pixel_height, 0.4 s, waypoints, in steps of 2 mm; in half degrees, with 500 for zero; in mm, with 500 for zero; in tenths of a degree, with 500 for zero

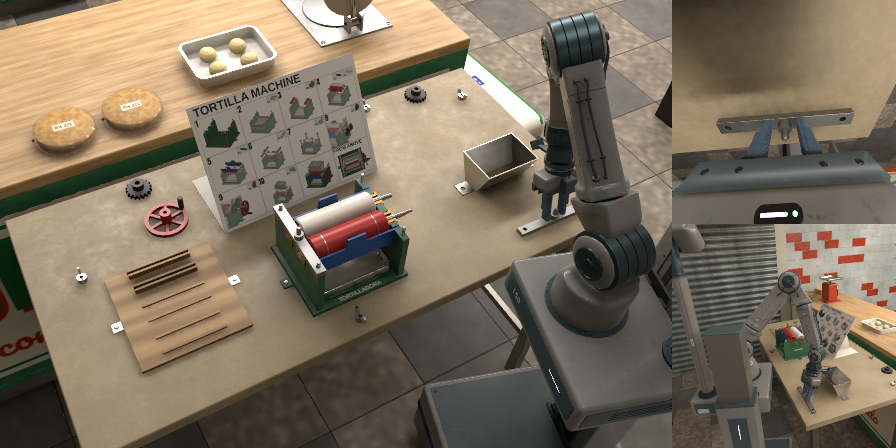R 568 1255 1115, 12 96 -23, 88 0 47, 36. Base. Camera 2103, 3 76 65, 100 -4 0

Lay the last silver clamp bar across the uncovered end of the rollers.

R553211423500500500464 B500500500
